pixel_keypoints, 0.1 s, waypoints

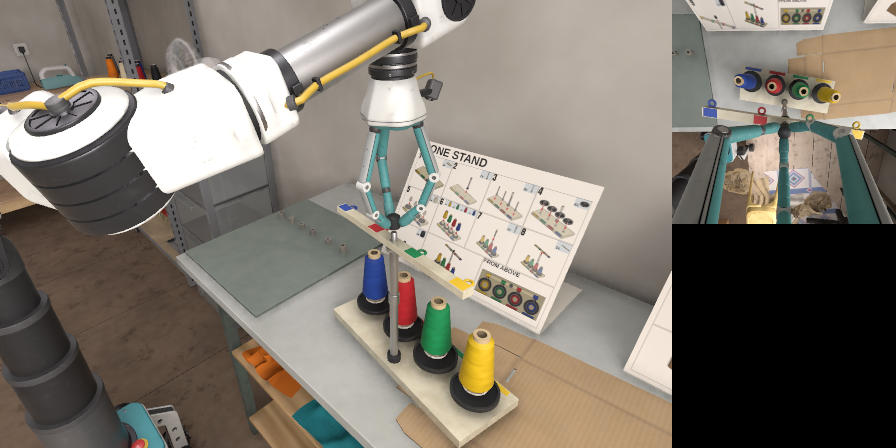R 84 -9 633, 7 86 50, 18 48 -86, 14, tips 0 -13 198, 12 8 198, -12 7 198. Base. Camera 630, -6 -86 -50

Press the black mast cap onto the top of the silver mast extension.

R555378503553489494557499513t500508497i486493495m515495495 B500501500
